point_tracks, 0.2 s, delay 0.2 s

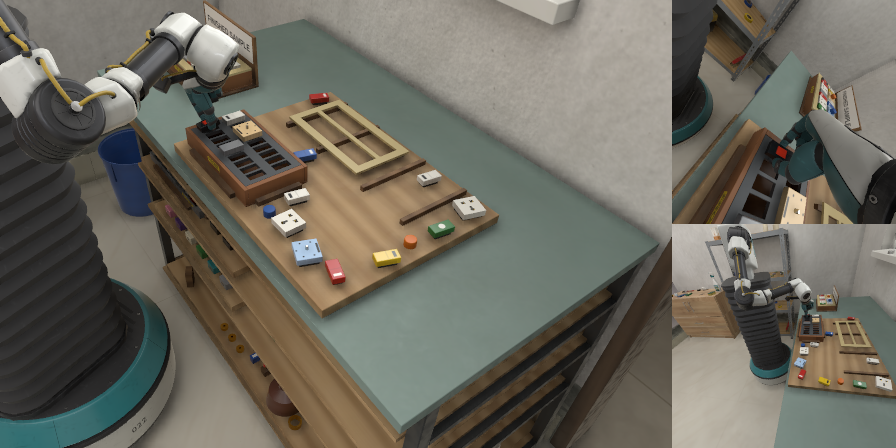R -269 -216 1202, 8 69 72, -58 -56 60, 8, tips 15 31 124, 15 63 125, 7 45 63, -10 43 56, -22 42 50. Base. Camera 743, 4 -74 -67
0: (191.2, 69.4, 1.115)
1: (209.5, 122.9, 1.193)
2: (203.5, 116.8, 1.210)
3: (0.015, 0.031, 0.124)
4: (0.015, 0.063, 0.125)
5: (0.007, 0.045, 0.063)
6: (-0.010, 0.043, 0.056)
7: (-0.022, 0.042, 0.050)
base: (0.000, 0.000, 0.000)

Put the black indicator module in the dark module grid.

0: (191.1, 69.3, 1.115)
1: (210.0, 123.4, 1.191)
2: (202.7, 116.1, 1.212)
3: (0.015, 0.027, 0.124)
4: (0.015, 0.067, 0.125)
6: (-0.011, 0.044, 0.055)
7: (-0.021, 0.042, 0.050)
